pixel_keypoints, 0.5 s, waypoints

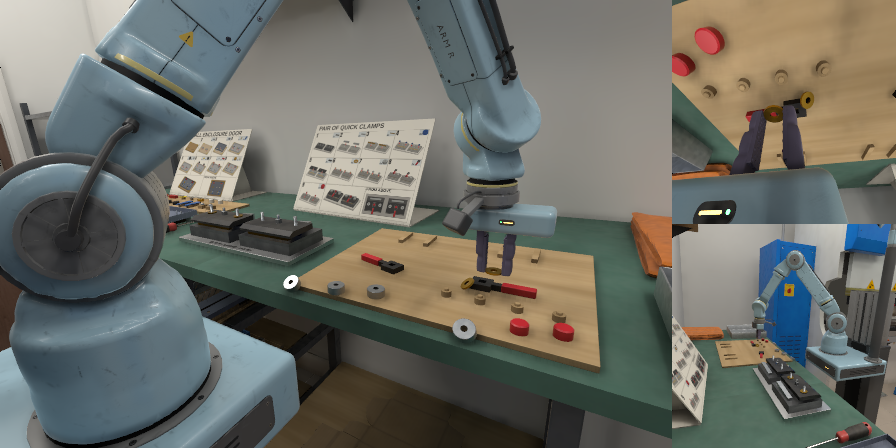R 216 56 502, 6 96 28, -83 -11 55, 21. Base. Camera 267, -6 -96 -28

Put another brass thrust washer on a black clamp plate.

R590375585602495583579491575 B500500500
